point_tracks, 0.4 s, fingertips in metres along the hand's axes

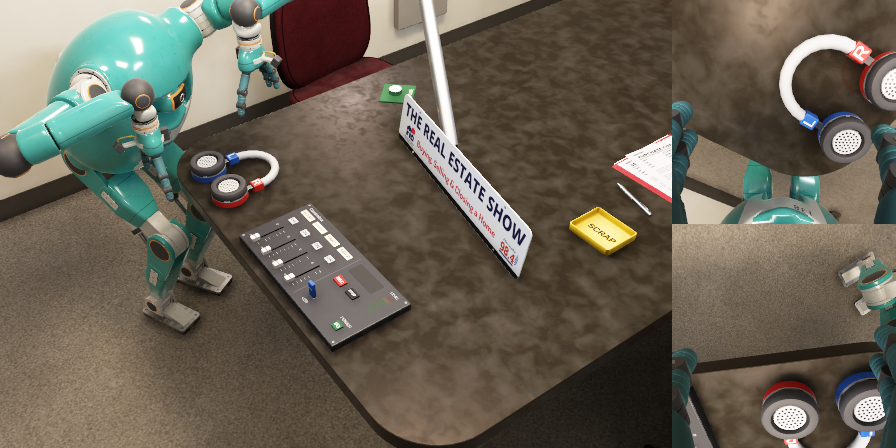R -425 -111 1798, 5 74 67, -46 -57 67, 126, tips 0 -75 146, 12 74 147, -12 74 147. L -204 -330 1926, 5 75 66, -48 60 -64, 126, tips 0 75 145, 12 -74 147, -12 -74 147. Base. Camera 1215, -5 -75 -66
0: (148.1, 136.3, 1.718)
1: (168.2, 193.7, 1.749)
2: (149.7, 161.5, 1.847)
3 thumb: (0.000, -0.075, 0.146)
4 index: (0.012, 0.074, 0.147)
5 middle: (-0.012, 0.074, 0.147)
10: (250.3, 53.8, 1.847)
11: (240.3, 109.7, 1.880)
12: (271.3, 81.9, 1.973)
13 thumb: (0.000, 0.075, 0.145)
14 index: (0.012, -0.074, 0.147)
15 middle: (-0.012, -0.074, 0.147)
base: (0.000, 0.000, 0.000)

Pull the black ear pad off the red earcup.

0: (148.6, 134.4, 1.727)
1: (172.1, 190.4, 1.758)
2: (148.1, 161.1, 1.853)
10: (250.3, 53.9, 1.847)
11: (240.2, 109.7, 1.880)
12: (271.3, 82.0, 1.973)
